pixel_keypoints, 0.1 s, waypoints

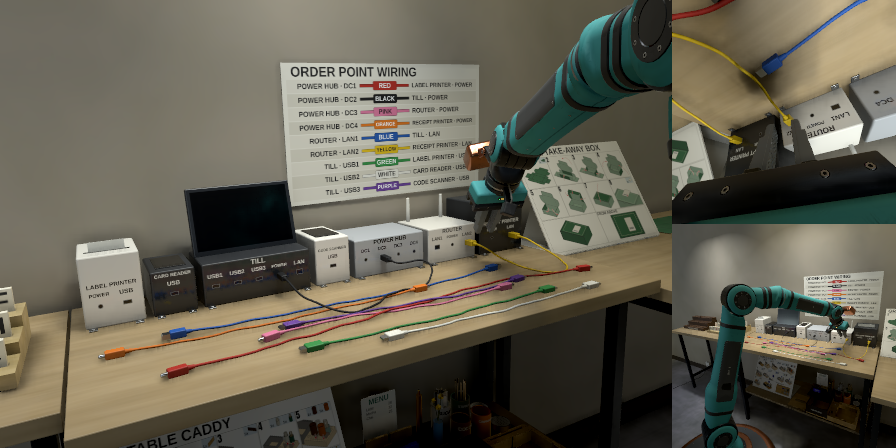R 334 5 1150, -6 70 71, -98 8 -16, 21. Camera 330, -5 -98 -19

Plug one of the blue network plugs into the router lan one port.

R655444494656502492638503499
